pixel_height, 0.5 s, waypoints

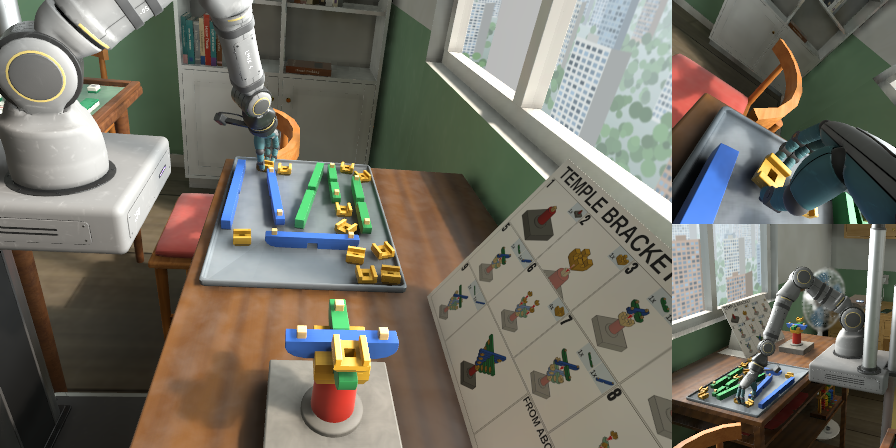R -122 467 1045, 0 100 1, 30 0 95, 28, tips 13 20 104, 20 60 106, 6 60 105. Base. Camera 493, 5 51 86, 100 -10 0

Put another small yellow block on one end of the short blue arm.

R268128123500525500485t501510498i499494498m500493498 B500500500
